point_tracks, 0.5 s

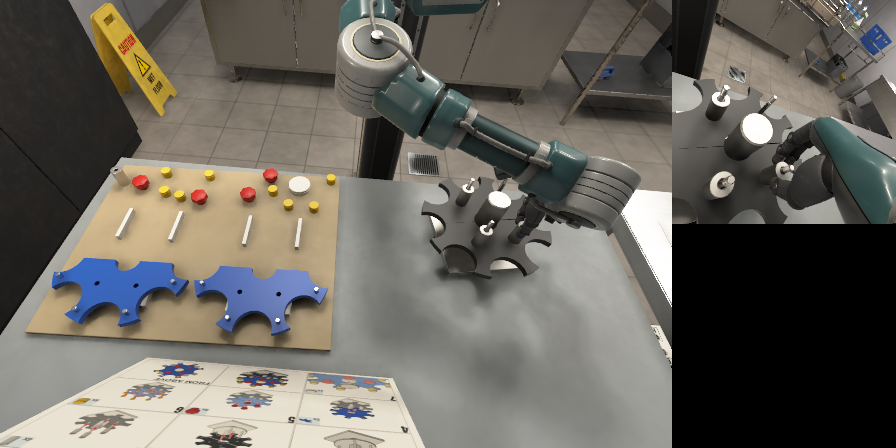R 351 3 618, -2 60 80, 52 -68 52, 14, tips 15 30 124, 24 58 125, 6 61 125, -10 43 56, -22 42 51. Base. Camera 611, 4 -59 -81
0: (559.2, 179.1, 0.522)
1: (521.0, 230.9, 0.609)
2: (525.2, 218.5, 0.627)
3: (0.015, 0.030, 0.124)
4: (0.024, 0.058, 0.125)
5: (0.006, 0.061, 0.125)
6: (-0.010, 0.043, 0.056)
7: (-0.022, 0.042, 0.051)
base: (0.000, 0.000, 0.000)

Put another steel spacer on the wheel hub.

0: (556.7, 182.4, 0.528)
1: (520.2, 230.7, 0.619)
2: (522.7, 223.3, 0.630)
3: (0.014, 0.051, 0.118)
4: (0.022, 0.050, 0.122)
5: (0.006, 0.049, 0.120)
7: (-0.021, 0.041, 0.051)
